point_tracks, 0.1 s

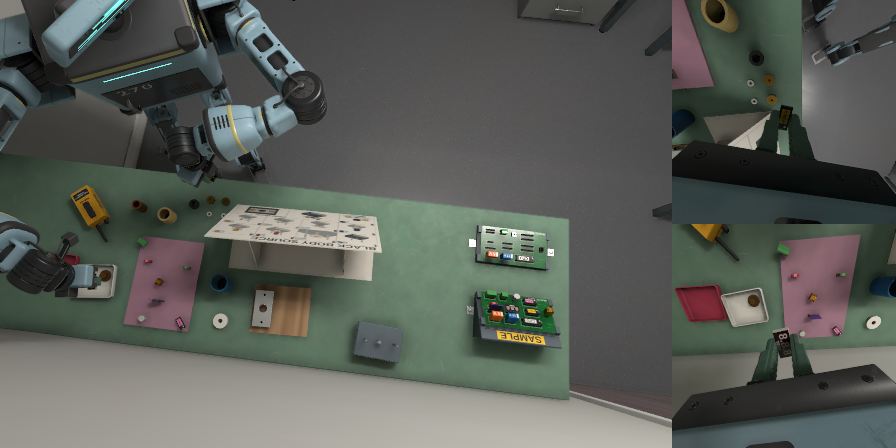R -612 144 1067, -1 23 97, 100 -4 2, 18. L -360 -135 1205, 0 23 97, 41 -89 21, 14. Base. Camera 1302, 0 -23 -97
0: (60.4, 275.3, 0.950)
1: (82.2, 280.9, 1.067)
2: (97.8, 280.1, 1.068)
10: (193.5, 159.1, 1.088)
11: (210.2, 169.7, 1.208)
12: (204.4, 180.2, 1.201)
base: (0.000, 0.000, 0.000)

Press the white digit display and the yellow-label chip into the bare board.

0: (60.5, 275.7, 0.951)
1: (86.0, 281.0, 1.067)
2: (94.3, 280.7, 1.068)
10: (193.6, 159.4, 1.088)
11: (209.1, 172.1, 1.207)
12: (205.7, 178.3, 1.203)
base: (0.007, 0.011, 0.007)
